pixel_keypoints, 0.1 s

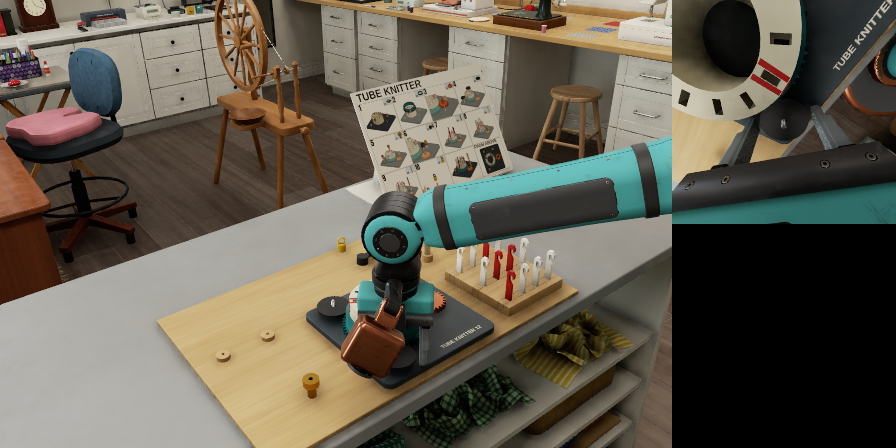R 94 203 967, 5 89 46, 99 3 -16, 70. Camera 674, -5 -88 -46

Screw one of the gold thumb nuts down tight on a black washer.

R558575488
